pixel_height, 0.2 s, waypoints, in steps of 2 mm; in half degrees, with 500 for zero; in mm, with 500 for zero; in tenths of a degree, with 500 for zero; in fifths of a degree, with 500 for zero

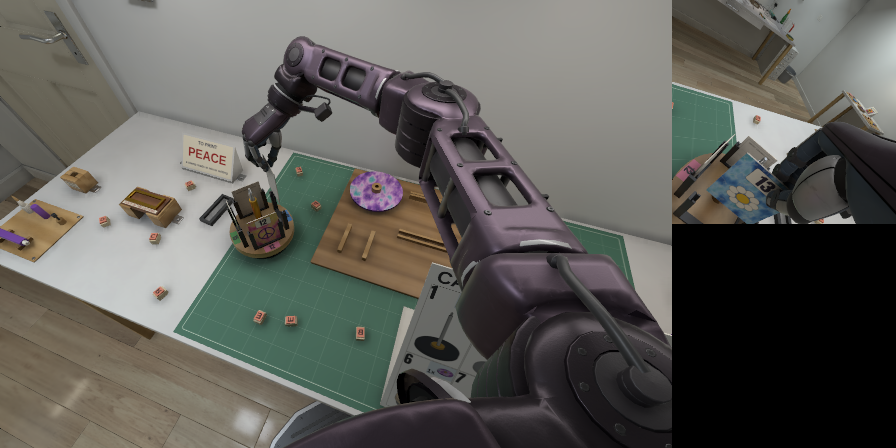R -140 421 455, -8 100 -5, -87 -9 -49, 0, tips 12 33 104, 20 43 105, 5 43 105, -9 35 48, -18 35 43. Base. Head -26 54. Camera 1428, 0 81 59, 100 0 0

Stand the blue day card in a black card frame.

R267167497500499500500t500507498i499496499m499496498r500500500l500500500 B500500500 E501500
